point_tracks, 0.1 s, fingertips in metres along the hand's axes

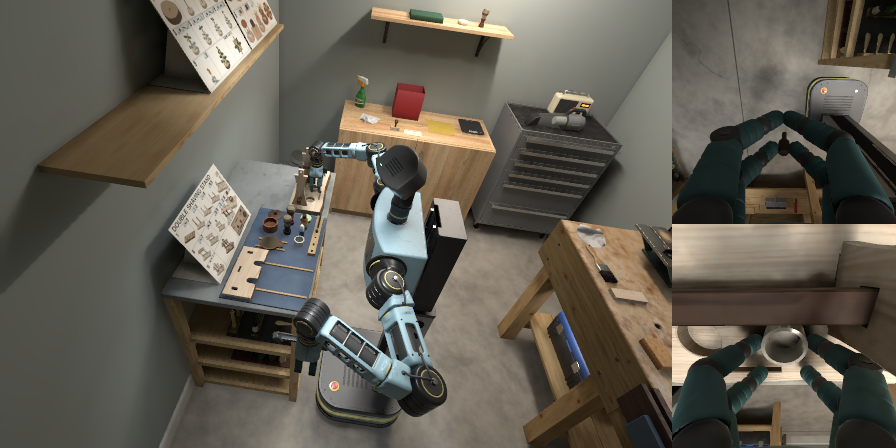R -101 -192 1846, -4 75 66, 12 -66 74, 40, tips 19 -28 131, 19 29 131, -19 25 131, -19 -25 131. L -79 377 968, -11 74 67, 11 -66 74, 0, tips 19 6 130, 19 -7 130, -19 -13 131, -19 12 131. Base. Camera 1155, 11 -73 -67
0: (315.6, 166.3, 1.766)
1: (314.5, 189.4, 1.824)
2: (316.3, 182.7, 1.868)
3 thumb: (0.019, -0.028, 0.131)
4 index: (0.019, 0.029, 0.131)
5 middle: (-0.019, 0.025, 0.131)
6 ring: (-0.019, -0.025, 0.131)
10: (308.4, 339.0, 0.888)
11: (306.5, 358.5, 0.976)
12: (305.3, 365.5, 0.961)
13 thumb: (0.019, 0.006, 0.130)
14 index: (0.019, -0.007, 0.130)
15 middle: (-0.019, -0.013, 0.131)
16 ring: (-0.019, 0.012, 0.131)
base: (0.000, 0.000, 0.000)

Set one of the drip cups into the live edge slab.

0: (315.6, 166.4, 1.766)
1: (314.8, 188.7, 1.829)
2: (316.1, 183.7, 1.863)
3 thumb: (0.018, -0.026, 0.131)
4 index: (0.019, 0.026, 0.131)
10: (308.5, 338.9, 0.888)
11: (306.6, 358.4, 0.976)
12: (305.3, 365.4, 0.961)
13 thumb: (0.019, 0.004, 0.129)
14 index: (0.019, -0.004, 0.129)
15 middle: (-0.019, -0.007, 0.130)
16 ring: (-0.019, 0.007, 0.130)
